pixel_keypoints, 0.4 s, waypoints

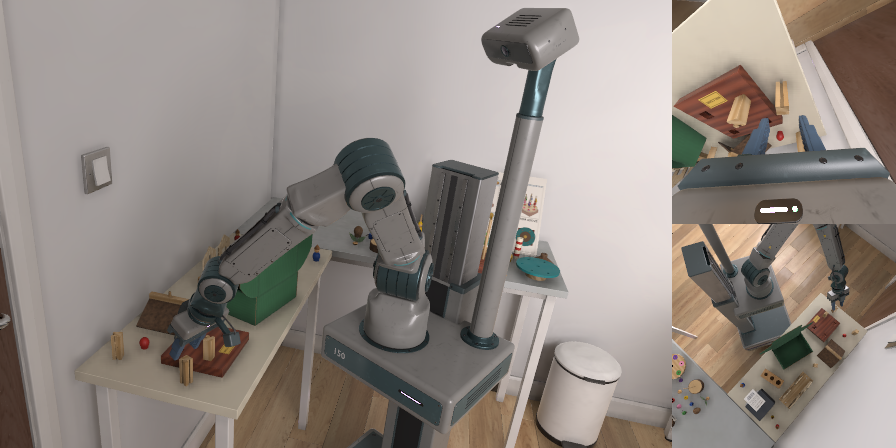R -318 260 1085, -46 70 55, -56 26 -79, 42. Base. Camera 758, 9 -93 -37

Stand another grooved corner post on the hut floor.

R367657516361696515339716516 B500500500
